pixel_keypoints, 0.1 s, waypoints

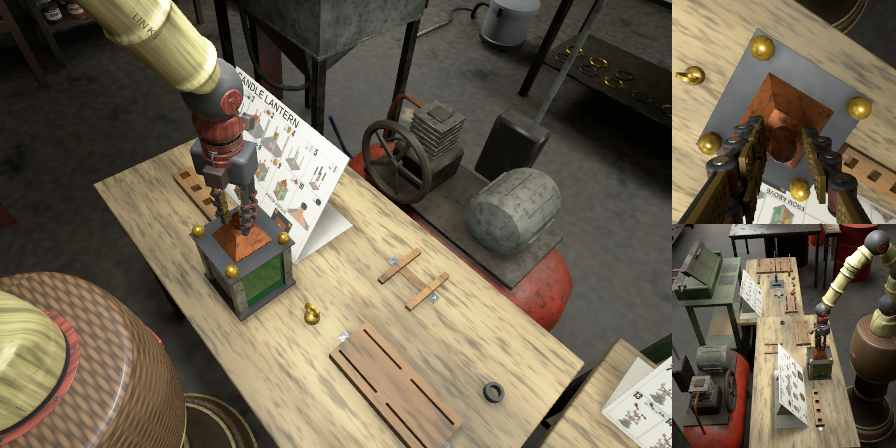R -186 -13 778, -7 61 79, -96 -25 10, 34. Camera 863, 6 -61 -79

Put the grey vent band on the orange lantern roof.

R405403439432484446394469449
